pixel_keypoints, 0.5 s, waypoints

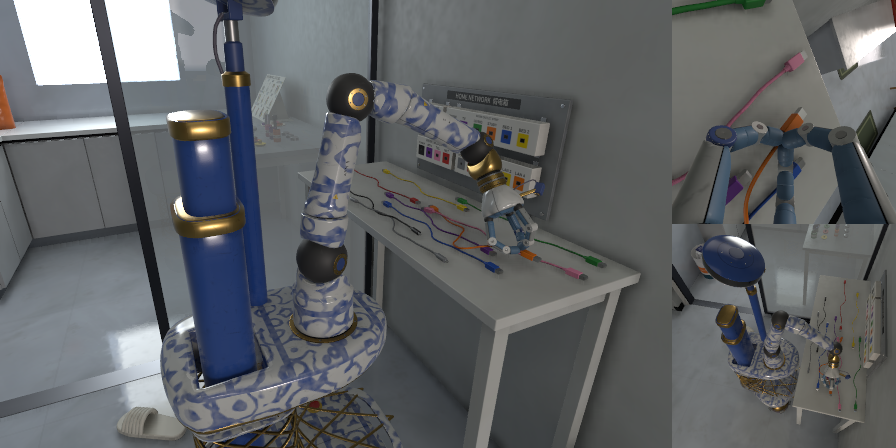R 403 59 902, 33 93 -18, -58 5 -81, 1, tips 0 -9 133, 5 3 130, -8 7 134. Base. Camera 443, -1 -92 -39

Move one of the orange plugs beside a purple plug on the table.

R656477510678551507677553513t500506496i495497497m509493493 B500500500
